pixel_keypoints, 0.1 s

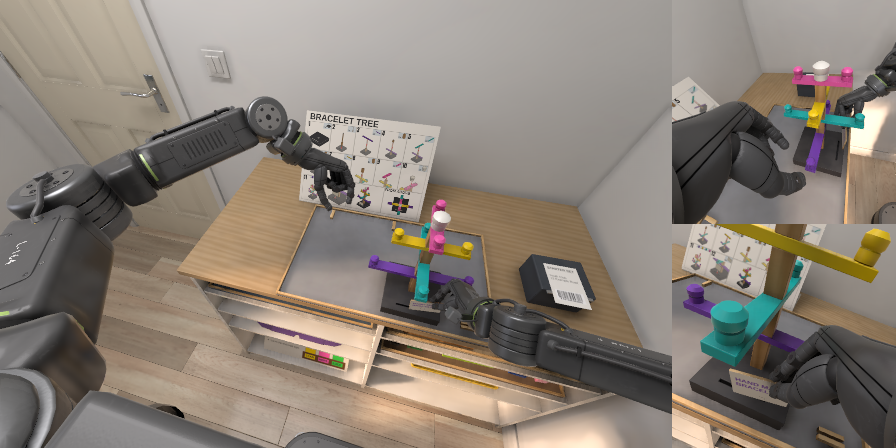R 222 174 610, -38 48 79, 30 -74 60, 0, tips 11 32 105, 20 41 105, 4 44 105, -9 34 48, -18 35 43. L 5 -44 551, 21 92 34, -91 31 -29, 18, tips 13 -18 105, 13 -61 105, 5 -37 62, -8 -34 55, -18 -33 50. Base. Camera 674, 0 -67 -74

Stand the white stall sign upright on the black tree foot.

R626585532586617525588602531t503520492i498493496m501493497r500501499l501499500 L488375500491471499511461502i500500500m500500500r500500500l500500500 B500500500
